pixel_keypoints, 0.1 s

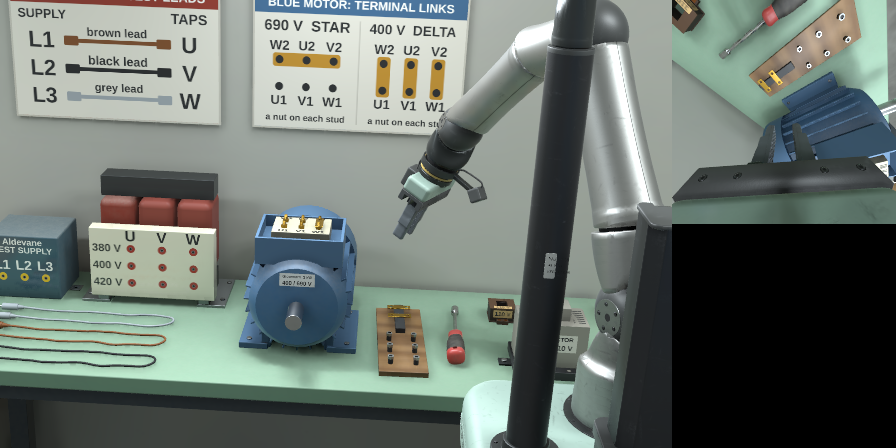R 125 9 1777, -39 77 51, -54 26 -80, 24. Camera 800, 4 -94 -34

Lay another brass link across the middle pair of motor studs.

R607464524578537517574549515
